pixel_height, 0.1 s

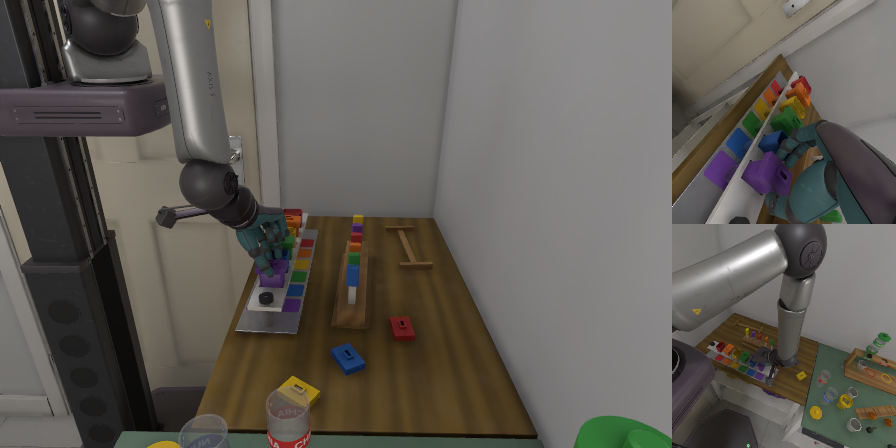R -116 391 679, 34 94 3, 3 -4 100, 38, tips 15 20 124, 24 74 125, 6 72 125, -10 43 56, -22 42 51. Camera 493, 0 42 91, 100 -1 0

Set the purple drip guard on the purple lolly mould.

R270261102500500500503t500498500i500502500m500502500r500499501l500499501
